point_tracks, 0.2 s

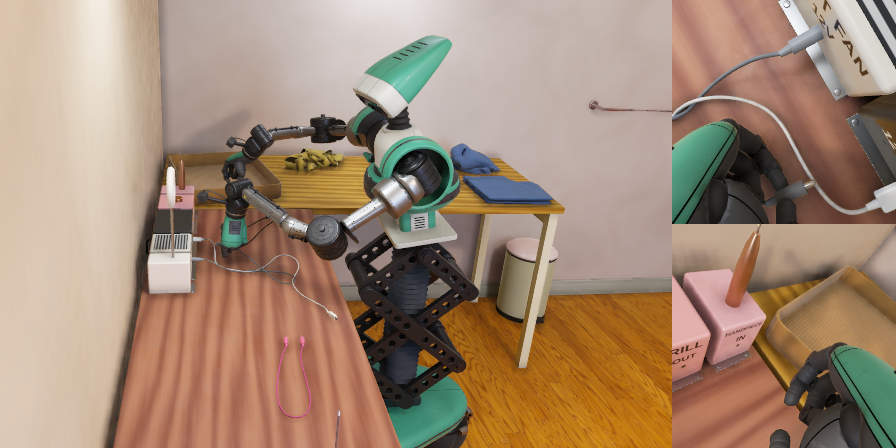R -353 -130 2234, -19 94 28, -65 -33 69, 12, tips 17 28 106, 18 66 108, 6 44 74, -10 40 66, -21 39 59. L -344 67 2022, -33 37 87, -9 -93 36, 1, tips 18 -34 106, 19 -56 108, 6 -45 64, -10 -43 57, -22 -42 52. Base. Camera 893, 7 -92 -38
0: (235.9, 150.0, 2.201)
1: (233.0, 185.9, 2.223)
2: (228.0, 183.2, 2.245)
3: (0.017, 0.028, 0.106)
4: (0.018, 0.066, 0.108)
5: (0.006, 0.044, 0.074)
6: (-0.010, 0.040, 0.066)
7: (-0.021, 0.039, 0.059)
10: (229.6, 230.9, 1.917)
11: (222.2, 241.7, 2.026)
12: (222.4, 248.1, 2.018)
13: (0.018, -0.034, 0.106)
14: (0.019, -0.056, 0.108)
15: (0.006, -0.045, 0.064)
16: (-0.010, -0.043, 0.057)
17: (-0.022, -0.042, 0.052)
base: (0.000, 0.000, 0.000)

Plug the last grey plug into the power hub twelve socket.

4: (0.017, 0.066, 0.108)
10: (223.9, 230.8, 1.915)
11: (216.7, 242.0, 2.023)
12: (216.9, 248.2, 2.016)
13: (0.018, -0.038, 0.104)
14: (0.019, -0.051, 0.106)
15: (0.006, -0.045, 0.063)
17: (-0.021, -0.042, 0.052)
